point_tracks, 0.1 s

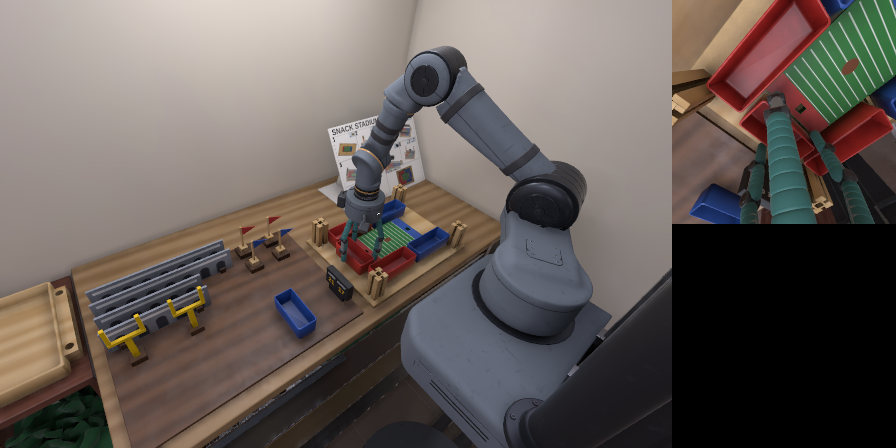R 63 78 969, -7 77 63, 79 -35 51, 88. Base. Camera 719, 6 -77 -63
0: (361.4, 217.3, 0.894)
1: (342.1, 257.1, 0.941)
2: (370.1, 242.7, 0.997)
base: (0.000, 0.000, 0.000)

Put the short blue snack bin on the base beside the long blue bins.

0: (361.5, 215.8, 0.890)
1: (342.1, 255.8, 0.937)
2: (370.3, 241.4, 0.993)
